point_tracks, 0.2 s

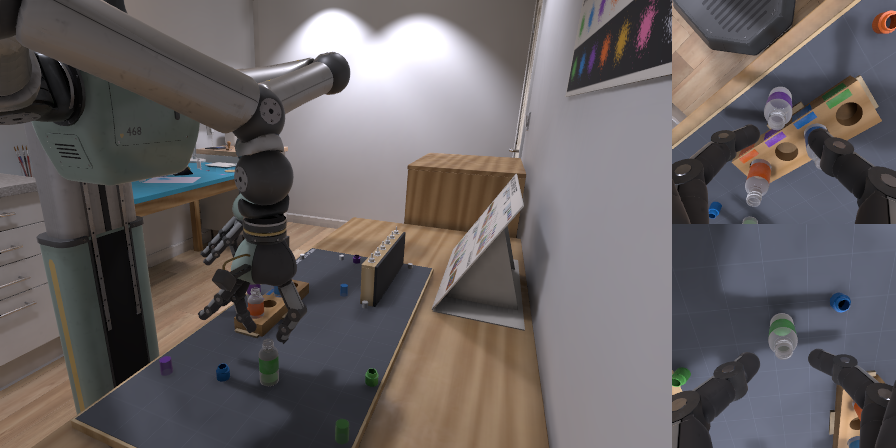R -106 157 583, -5 95 32, -92 -17 36, 38, tips 0 -29 145, 23 99 133, 0 27 146, -23 99 133. L -176 70 839, -5 96 28, 90 -8 42, 38, tips 0 28 145, 23 -103 129, 0 -27 146, -23 -103 129. Base. Camera 440, 2 -96 -29
0: (264.4, 253.6, 0.545)
1: (281.8, 331.3, 0.573)
2: (249.4, 321.3, 0.594)
3: (0.000, -0.029, 0.145)
4: (0.023, 0.099, 0.133)
5: (0.000, 0.027, 0.146)
6: (-0.023, 0.099, 0.133)
10: (254.3, 201.8, 0.806)
11: (267.6, 253.6, 0.852)
12: (241.6, 256.6, 0.827)
13: (0.000, 0.028, 0.145)
14: (0.023, -0.103, 0.129)
15: (0.000, -0.027, 0.146)
16: (-0.023, -0.103, 0.129)
base: (0.000, 0.000, 0.000)

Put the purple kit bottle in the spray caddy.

0: (264.5, 253.5, 0.546)
1: (282.1, 331.2, 0.573)
2: (249.2, 321.1, 0.594)
4: (0.023, 0.104, 0.128)
6: (-0.023, 0.104, 0.128)
10: (251.3, 205.4, 0.803)
11: (264.7, 257.2, 0.849)
12: (238.5, 260.5, 0.823)
14: (0.023, -0.102, 0.129)
16: (-0.023, -0.102, 0.129)
